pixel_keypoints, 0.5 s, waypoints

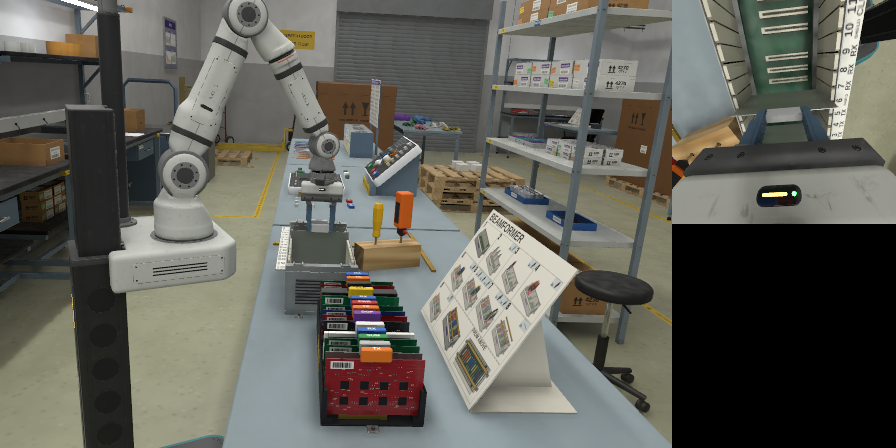R -43 6 1538, -5 97 24, -100 -4 -6, 49. Base. Camera 549, 5 -97 -26

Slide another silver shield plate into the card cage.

R485445502494508502473507502 B500500500
